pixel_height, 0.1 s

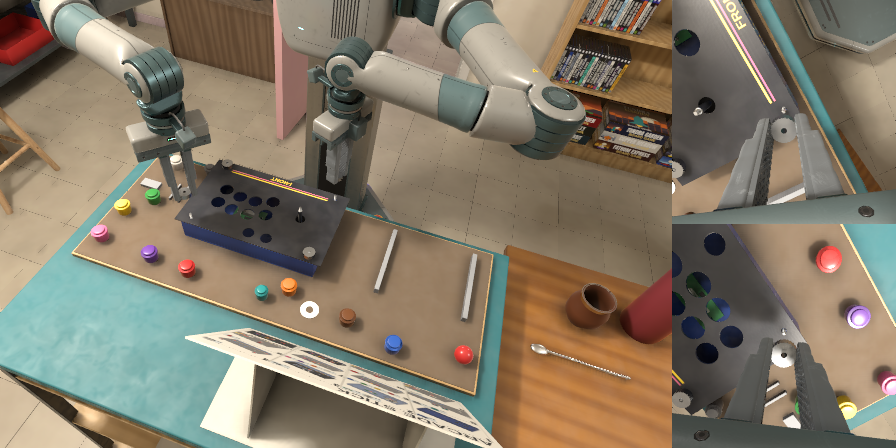R -249 674 622, 0 100 0, -87 0 -49, 22. L 57 674 696, 0 100 1, 63 -1 78, 23. Base. Camera 825, 6 77 63, 100 -8 0

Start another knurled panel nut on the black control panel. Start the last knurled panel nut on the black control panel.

R184194139500500500492 L336176140500500500490 B500500500
